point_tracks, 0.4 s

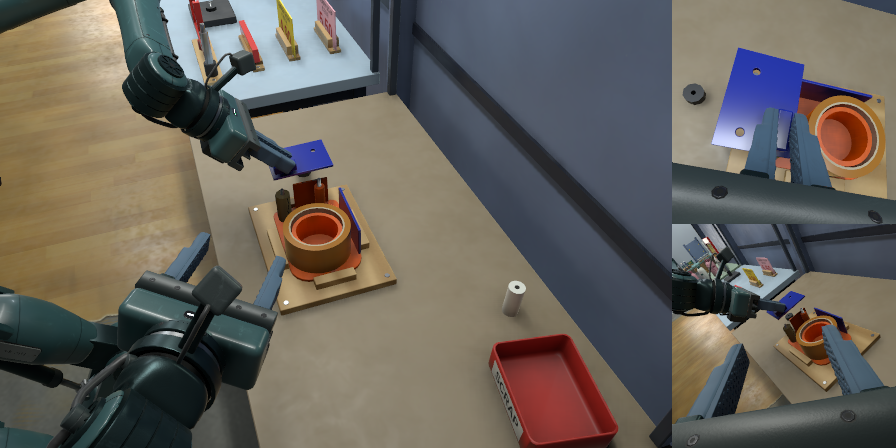R -91 33 512, 18 -52 84, 95 30 -1, 64. L -77 -93 803, 69 36 63, 29 65 -70, 12. Base. Camera 617, -3 -72 -69
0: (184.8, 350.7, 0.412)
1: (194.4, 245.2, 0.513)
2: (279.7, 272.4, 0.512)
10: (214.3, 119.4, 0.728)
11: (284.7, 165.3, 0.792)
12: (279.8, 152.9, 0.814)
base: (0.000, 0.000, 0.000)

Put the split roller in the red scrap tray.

0: (205.4, 270.1, 0.457)
1: (218.8, 201.6, 0.564)
2: (274.8, 226.1, 0.566)
10: (210.5, 78.1, 0.794)
11: (274.4, 122.3, 0.863)
12: (271.6, 115.9, 0.877)
